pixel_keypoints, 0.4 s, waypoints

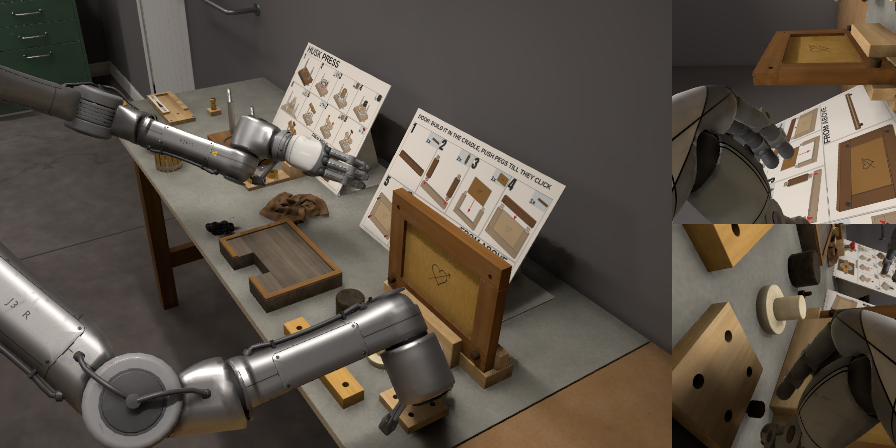R 163 244 1017, 58 49 66, -45 -49 75, 13, tips 15 30 134, 16 71 136, 7 47 80, -11 43 71. L 36 -92 1309, 87 30 39, -36 -14 92, 54, tips 13 -16 134, 25 -85 135, 6 -86 135, -11 -87 131. Base. Camera 791, 0 -85 -53

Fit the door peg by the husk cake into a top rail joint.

R561696511604744510593725509t500500500i500500500m500500500r500500500 L465403500509430502524434498t500500500i500500500m500500500r500500500 B500500500
